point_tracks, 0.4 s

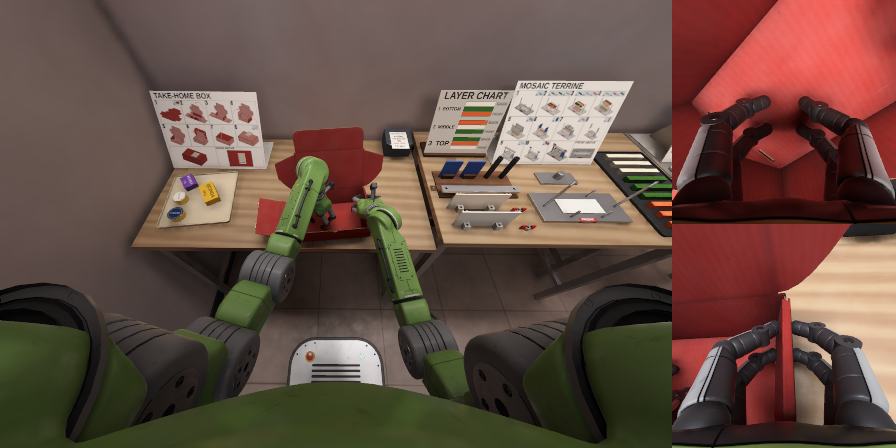R 104 -86 853, -11 -33 94, 99 -4 11, 7, tips 18 -10 144, 18 14 143, -18 16 144, -18 -15 144. L -59 -15 845, 3 53 85, 80 50 -34, 30, tips 19 23 146, 18 -23 147, -18 -21 146, -18 23 147. Base. Head 0 57. Camera 723, 0 -54 -84
0: (370.5, 208.9, 0.741)
1: (358.7, 200.4, 0.852)
2: (365.7, 200.2, 0.854)
3: (0.018, -0.010, 0.144)
4: (0.018, 0.014, 0.143)
5: (-0.018, 0.016, 0.144)
6: (-0.018, -0.015, 0.144)
10: (316.1, 199.5, 0.743)
11: (324.6, 222.4, 0.837)
12: (314.4, 215.9, 0.854)
13: (0.019, 0.023, 0.146)
14: (0.018, -0.023, 0.147)
15: (-0.018, -0.021, 0.146)
16: (-0.018, 0.023, 0.147)
base: (0.000, 0.000, 0.000)
head: (0.001, 1.002)

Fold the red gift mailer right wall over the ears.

0: (373.0, 208.1, 0.739)
1: (360.3, 199.2, 0.848)
2: (365.4, 199.3, 0.851)
3: (0.019, 0.016, 0.129)
4: (0.018, -0.016, 0.125)
5: (-0.018, -0.018, 0.123)
6: (-0.018, 0.014, 0.128)
10: (315.7, 201.8, 0.752)
11: (324.5, 224.4, 0.844)
12: (314.3, 217.9, 0.862)
13: (0.018, 0.022, 0.147)
15: (-0.018, -0.036, 0.150)
